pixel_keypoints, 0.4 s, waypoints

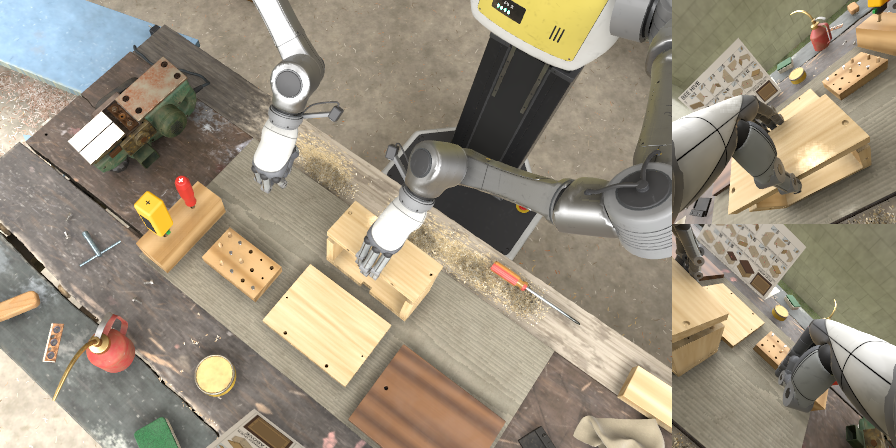R -111 -82 1201, -2 40 92, -45 82 -37, 0, tips 22 47 87, 19 49 134, 7 47 81, -10 43 71. L 88 46 1166, -1 40 92, 63 -71 31, 83, tips 10 0 134, 25 -99 136, 7 -100 135, -11 -100 131. Base. Camera 2055, 2 -40 -92

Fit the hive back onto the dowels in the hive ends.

R441393500t500500500i500503501m500500499r500500500 L548500505556512503529560507t500451494i498528498m500516498r500508500 B500500500
